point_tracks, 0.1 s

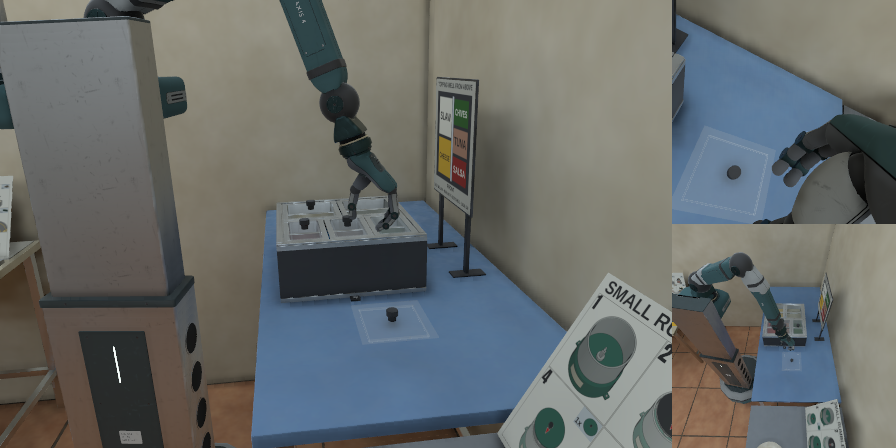R 64 -11 1033, -25 88 40, 92 35 -19, 44, tips 15 17 125, 24 77 125, 6 76 125. Base. Camera 1326, -4 -95 -30
0: (383.3, 162.5, 0.985)
1: (351.7, 212.1, 1.039)
2: (381.0, 222.9, 1.027)
3: (0.015, 0.017, 0.125)
4: (0.024, 0.077, 0.125)
5: (0.006, 0.076, 0.125)
base: (0.000, 0.000, 0.000)

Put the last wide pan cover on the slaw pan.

0: (401.7, 172.6, 1.001)
1: (370.3, 222.7, 1.049)
2: (400.1, 232.1, 1.040)
4: (0.024, 0.076, 0.125)
base: (0.000, 0.000, -0.001)
